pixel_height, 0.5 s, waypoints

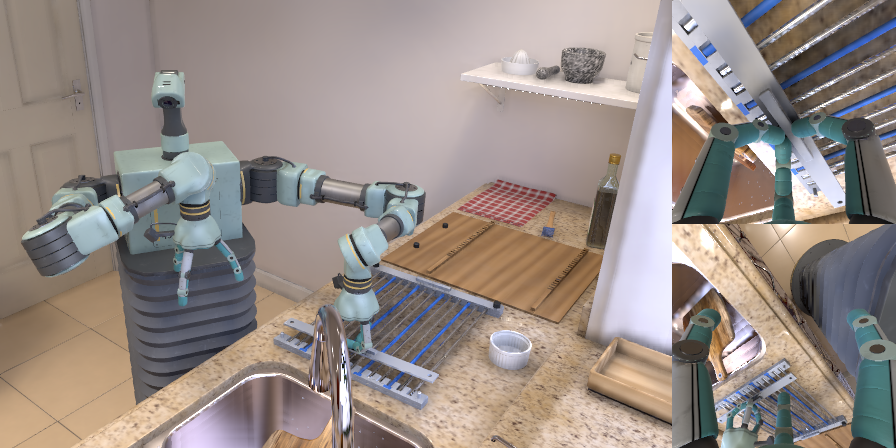R -269 686 1186, 0 100 0, 24 0 97, 142, tips 0 -82 147, 71 41 147, -71 41 147. L 61 830 1160, 0 100 0, 56 0 83, 7, tips 0 18 133, 4 -6 131, -9 -6 130. Base. Camera 1128, 1 42 91, 100 -2 0

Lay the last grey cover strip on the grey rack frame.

R199279442m500500500 L343356292502501501493t500491493i491509491m507505494 B500500500
